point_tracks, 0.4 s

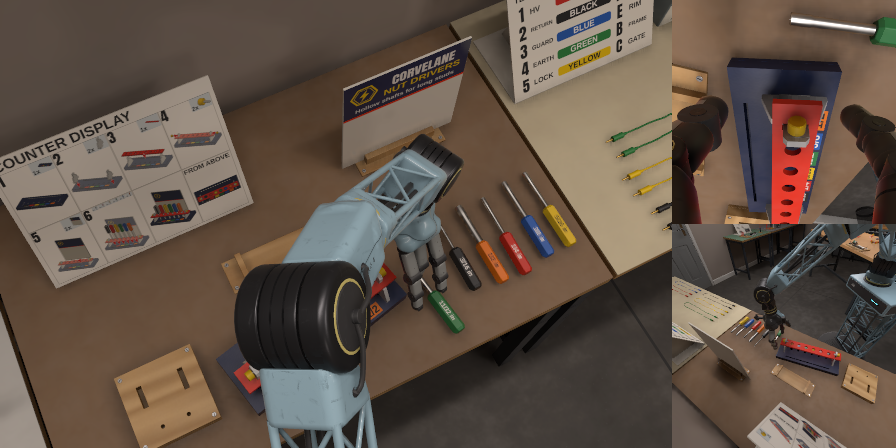R 100 49 1451, -16 49 86, 63 72 -30, 91, tips 0 -58 183, 30 108 170, 0 57 184, -30 108 170. Base. Camera 2275, 1 -39 -92
0: (404.6, 217.7, 1.348)
1: (370.1, 228.0, 1.468)
2: (409.3, 272.2, 1.435)
3: (0.000, -0.058, 0.183)
4: (0.030, 0.108, 0.170)
5: (0.000, 0.057, 0.184)
6: (-0.030, 0.108, 0.170)
base: (0.000, 0.000, 0.000)

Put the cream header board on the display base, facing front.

0: (404.6, 217.7, 1.348)
1: (359.7, 216.3, 1.476)
2: (420.3, 284.6, 1.426)
3: (0.000, -0.093, 0.176)
4: (0.030, 0.090, 0.178)
5: (0.000, 0.090, 0.178)
6: (-0.030, 0.091, 0.178)
